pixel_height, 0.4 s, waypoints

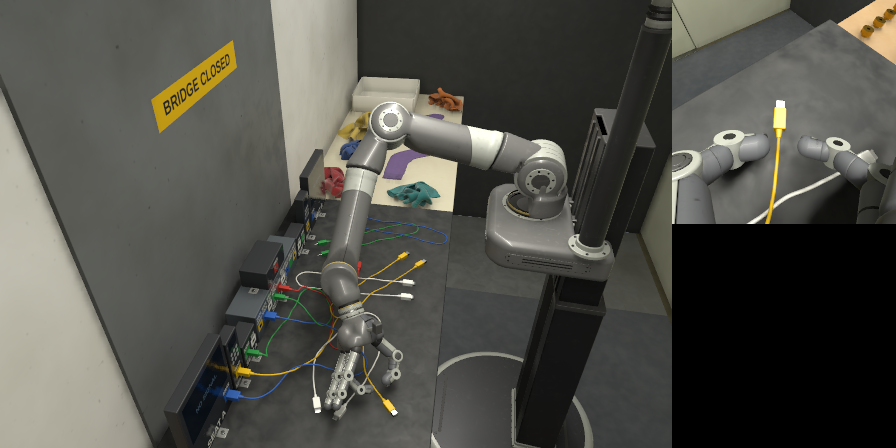R 66 1012 758, 31 68 -67, -86 -9 -50, 26, tips 0 -26 157, 30 125 157, 0 24 160, -30 122 159. Camera 1047, -2 58 82, 100 3 0

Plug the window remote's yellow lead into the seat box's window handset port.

R379394013500502501498t500501500i500501499m500499500r500503497
